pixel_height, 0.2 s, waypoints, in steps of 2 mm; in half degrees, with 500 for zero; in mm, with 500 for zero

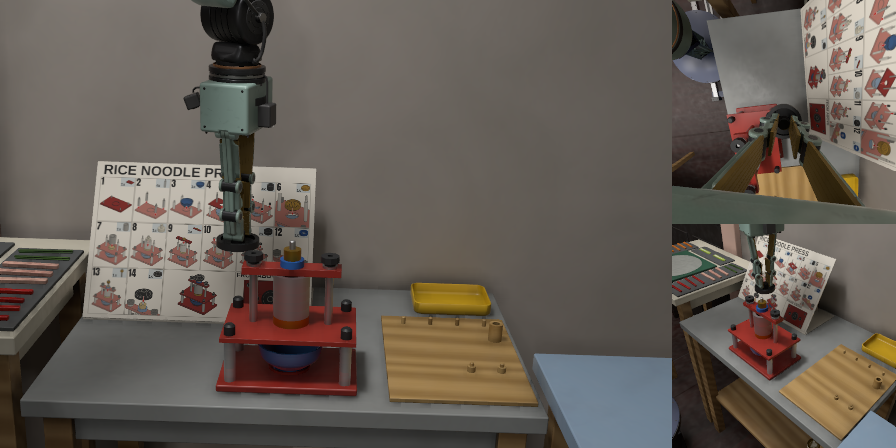R -151 422 1350, 0 100 1, 26 -1 97, 22. Camera 1406, 1 30 96, 100 -3 0

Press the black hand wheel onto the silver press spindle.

R253210507499493500490
